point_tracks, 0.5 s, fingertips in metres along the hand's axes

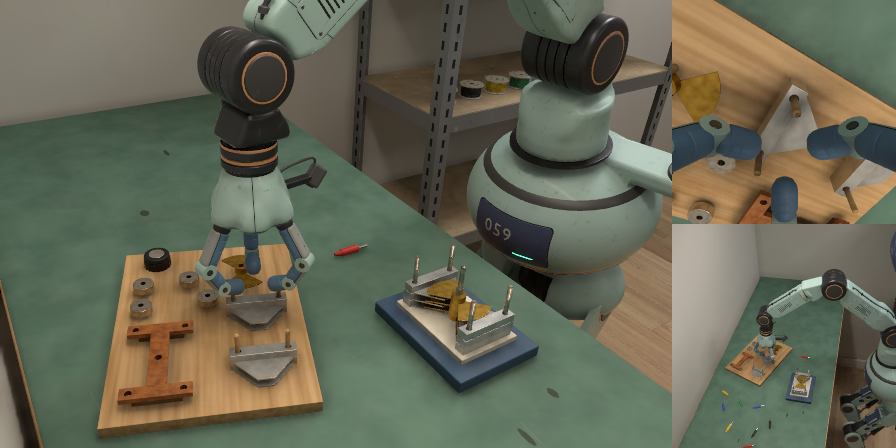R -94 70 725, -2 88 48, 19 47 -86, 33, tips 0 -24 132, 21 12 133, -21 12 133. Base. Camera 497, 3 -86 -52
0: (250.0, 190.4, 0.668)
1: (252.5, 271.1, 0.748)
2: (256.0, 296.2, 0.702)
3 thumb: (0.000, -0.024, 0.132)
4 index: (0.021, 0.012, 0.133)
5 middle: (-0.021, 0.012, 0.133)
base: (0.000, 0.000, 0.000)

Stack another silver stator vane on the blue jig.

0: (251.8, 217.0, 0.685)
1: (254.2, 293.1, 0.765)
2: (257.3, 319.2, 0.719)
3 thumb: (0.000, -0.025, 0.132)
4 index: (0.021, 0.013, 0.133)
5 middle: (-0.022, 0.013, 0.133)
